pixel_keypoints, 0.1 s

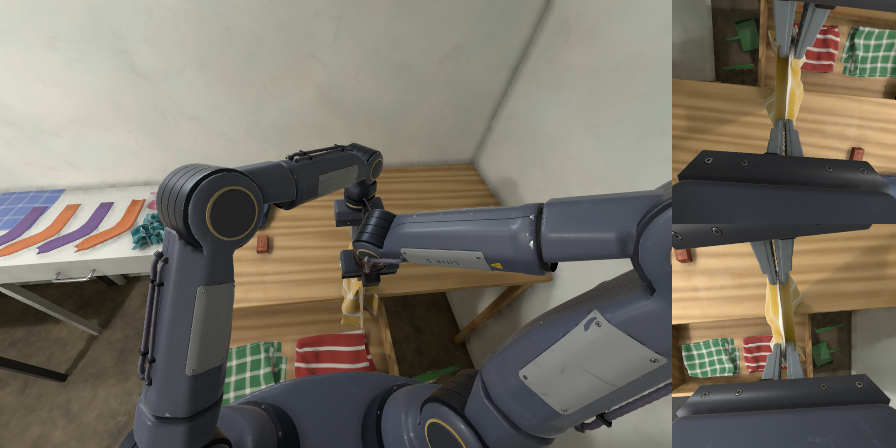R 63 120 614, -2 45 89, 99 -8 6, 7. L 54 42 679, 1 74 68, -100 8 -6, 2. Base. Head -6 49. Camera 1596, 0 -65 -76

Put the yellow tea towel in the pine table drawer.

R533551497519577497533574498 L522468497516523498522522497 B446500500
